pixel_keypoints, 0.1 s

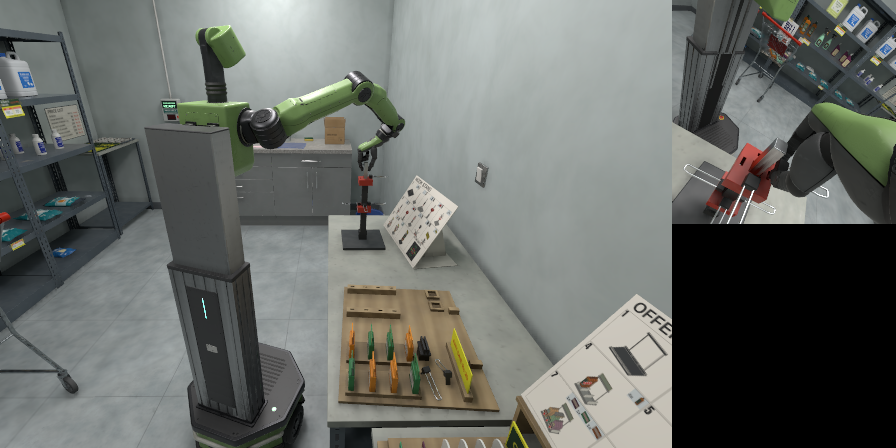R 127 -241 1457, -5 91 41, -100 -5 -1, 5, tips 15 32 124, 16 60 125, 7 45 62, -10 43 56. Base. Camera 1579, 1 -91 -42

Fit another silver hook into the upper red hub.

R531375501530417501527416501t501514496i502486495m500500500r500500500
